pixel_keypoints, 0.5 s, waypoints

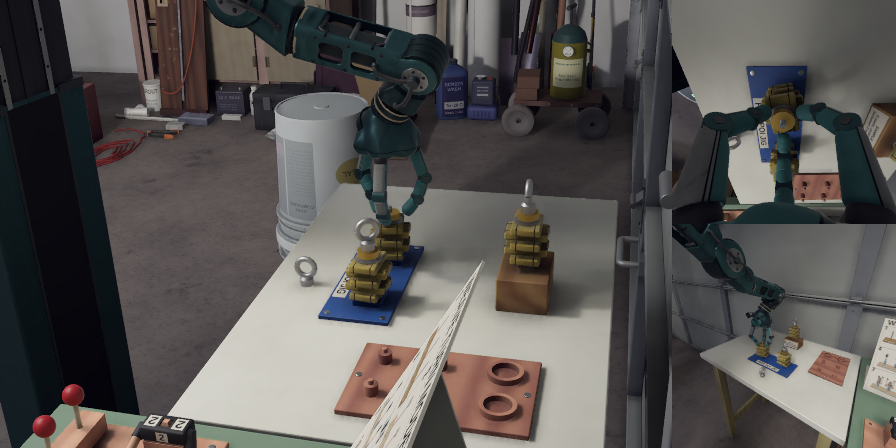R 82 -24 1375, 6 90 42, 68 27 -68, 36, tips 0 -26 152, 23 13 153, -23 13 152. Base. Camera 647, -5 -91 -42

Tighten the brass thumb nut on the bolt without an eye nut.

R550362500546471494560479507t500511498i487493496m511493497 B500500500
